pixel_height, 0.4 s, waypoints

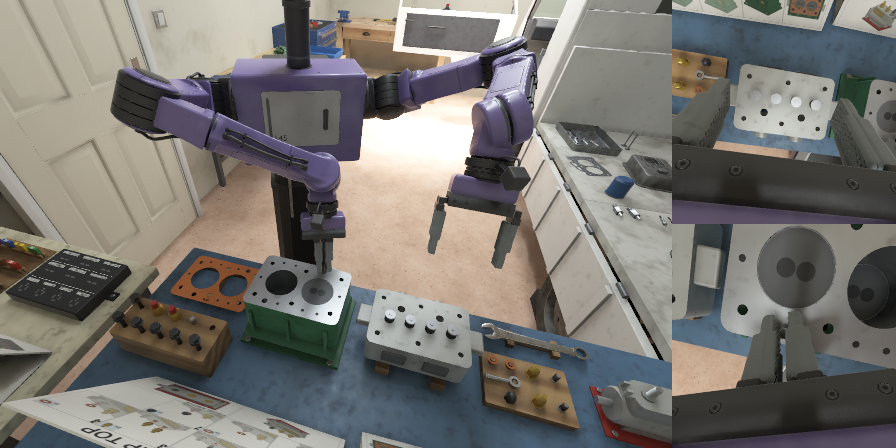R -10 536 480, 4 92 -39, -99 0 -11, 11. L 226 361 359, -13 89 -44, -96 0 27, 94. Base. Camera 701, 2 65 76, 100 -3 0

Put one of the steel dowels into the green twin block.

R323267155500500500489 L463251340 B500500500
